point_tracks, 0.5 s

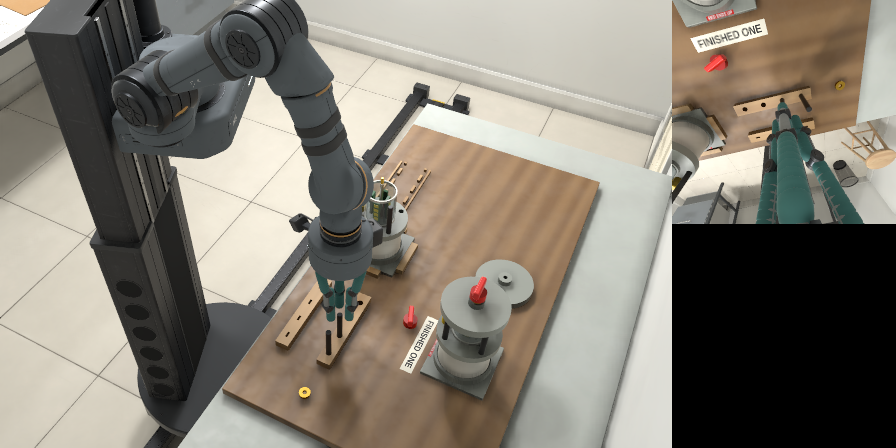R 7 149 1191, 0 69 72, 3 72 -69, 21. Base. Camera 1070, 0 -70 -72
0: (339.3, 263.9, 1.104)
1: (338.4, 299.4, 1.205)
2: (339.3, 318.3, 1.177)
base: (0.000, 0.000, 0.000)

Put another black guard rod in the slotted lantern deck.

0: (339.1, 266.6, 1.109)
1: (338.3, 301.7, 1.210)
2: (339.2, 320.6, 1.182)
